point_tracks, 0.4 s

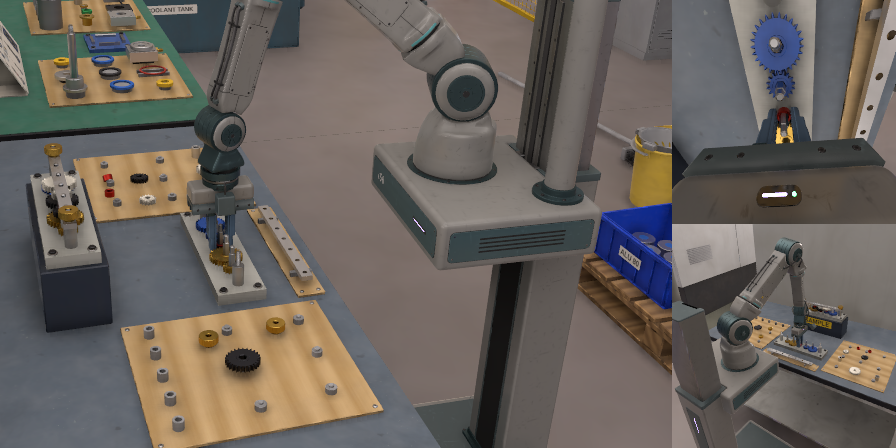R -209 34 1753, -5 89 46, 94 -11 32, 19. Base. Camera 870, 5 -89 -46
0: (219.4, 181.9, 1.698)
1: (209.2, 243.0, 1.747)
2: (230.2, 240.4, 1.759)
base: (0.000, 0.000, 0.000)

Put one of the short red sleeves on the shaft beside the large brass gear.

0: (219.4, 182.0, 1.698)
1: (201.9, 243.9, 1.743)
2: (237.4, 239.6, 1.764)
